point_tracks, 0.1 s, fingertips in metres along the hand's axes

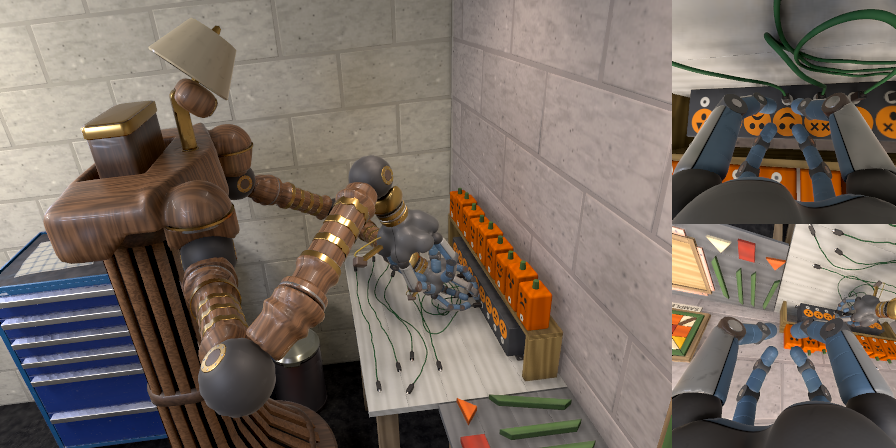R 206 112 1021, 50 70 51, 35 -70 62, 35, tips 0 -28 179, 27 0 178, 0 27 178, -27 0 178. L 420 227 1509, 85 50 18, -32 21 93, 38, tips 0 28 179, 28 0 179, 0 -29 180, -33 -1 181. Base. Camera 986, -10 -89 -44
0: (407.4, 237.0, 0.960)
1: (428.4, 285.4, 1.004)
2: (434.2, 265.7, 1.038)
3 thumb: (0.000, -0.028, 0.179)
4 index: (0.027, 0.000, 0.178)
5 middle: (0.000, 0.027, 0.178)
6 ring: (-0.027, 0.000, 0.178)
10: (437.0, 276.6, 1.488)
11: (462.5, 295.4, 1.536)
12: (473.0, 294.2, 1.482)
13 thumb: (0.000, 0.028, 0.179)
14 index: (0.028, 0.000, 0.179)
15 middle: (0.000, -0.029, 0.180)
16 ring: (-0.033, -0.001, 0.181)
base: (0.000, 0.000, 0.000)

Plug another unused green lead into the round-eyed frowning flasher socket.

0: (407.1, 236.8, 0.960)
1: (428.1, 285.4, 1.004)
2: (433.9, 265.4, 1.038)
3 thumb: (0.000, -0.027, 0.179)
4 index: (0.027, 0.000, 0.179)
5 middle: (0.000, 0.027, 0.179)
6 ring: (-0.027, 0.000, 0.179)
10: (430.0, 271.9, 1.484)
11: (456.7, 292.7, 1.523)
12: (465.4, 291.9, 1.470)
14 index: (0.027, 0.000, 0.179)
15 middle: (0.000, -0.028, 0.180)
16 ring: (-0.028, 0.000, 0.179)
